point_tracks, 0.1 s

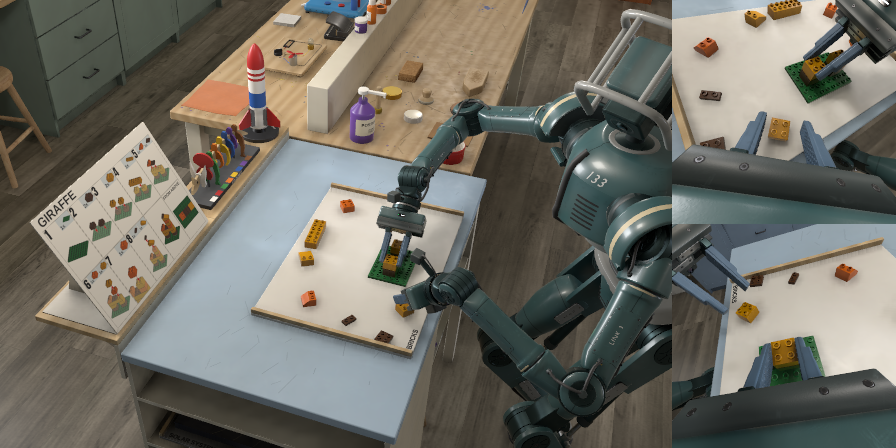R 133 86 1781, -27 94 -19, -94 -22 25, 31. L 164 159 1671, -38 16 91, 86 -31 42, 48. Base. Camera 1221, 2 -79 -62
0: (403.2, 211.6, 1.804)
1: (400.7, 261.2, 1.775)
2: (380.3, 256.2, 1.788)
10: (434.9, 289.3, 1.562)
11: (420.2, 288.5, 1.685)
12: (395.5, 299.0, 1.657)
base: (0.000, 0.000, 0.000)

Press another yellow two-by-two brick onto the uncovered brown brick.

0: (402.2, 215.3, 1.810)
1: (393.7, 263.5, 1.788)
2: (385.6, 261.5, 1.793)
10: (434.5, 289.5, 1.563)
11: (419.9, 288.7, 1.686)
12: (395.2, 299.2, 1.658)
